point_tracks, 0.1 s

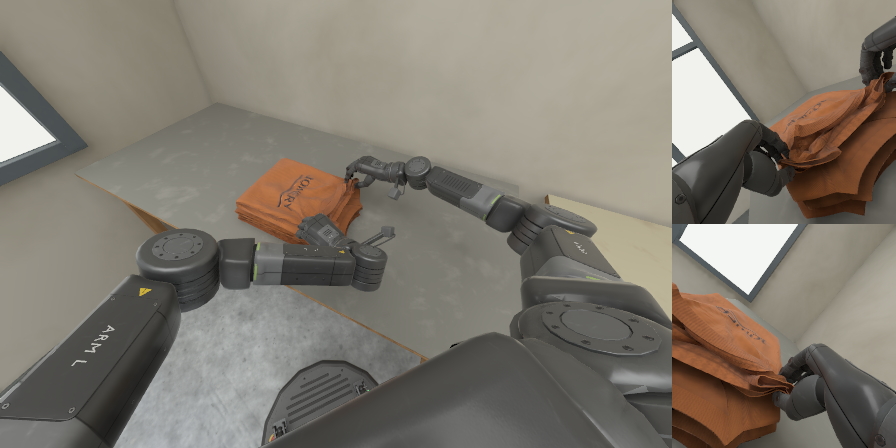R 52 -139 750, -48 32 82, -71 -68 -16, 10, tips 16 34 124, 21 60 127, 4 58 126, -13 62 123, -30 63 110. L -54 24 613, -32 17 93, 59 81 5, 10, tips 15 -36 123, 21 -62 126, 4 -60 125, -13 -60 122, -30 -64 111. Base. Head -22 48. Camera 575, 1 -64 -77
0: (372.8, 162.3, 0.652)
1: (353.7, 184.7, 0.752)
2: (347.4, 178.3, 0.747)
3: (0.016, 0.034, 0.124)
4: (0.021, 0.060, 0.127)
5: (0.004, 0.058, 0.126)
6: (-0.013, 0.062, 0.123)
7: (-0.030, 0.063, 0.110)
10: (328.2, 224.4, 0.501)
11: (318.5, 236.1, 0.614)
12: (312.0, 227.2, 0.612)
13: (0.015, -0.036, 0.123)
14: (0.021, -0.062, 0.126)
15: (0.004, -0.060, 0.125)
16: (-0.013, -0.060, 0.122)
17: (-0.030, -0.064, 0.111)
base: (0.000, 0.000, 0.000)
head: (-0.383, 0.838)

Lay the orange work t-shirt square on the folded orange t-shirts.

0: (372.8, 161.9, 0.651)
1: (357.2, 187.9, 0.754)
2: (344.2, 174.8, 0.745)
3: (0.015, 0.016, 0.124)
4: (0.020, 0.076, 0.125)
5: (0.004, 0.074, 0.125)
6: (-0.013, 0.072, 0.122)
7: (-0.028, 0.075, 0.110)
10: (328.1, 224.2, 0.501)
11: (322.0, 240.8, 0.614)
12: (309.0, 223.2, 0.611)
13: (0.015, -0.018, 0.124)
14: (0.021, -0.075, 0.125)
15: (0.004, -0.074, 0.125)
16: (-0.012, -0.070, 0.121)
17: (-0.028, -0.074, 0.110)
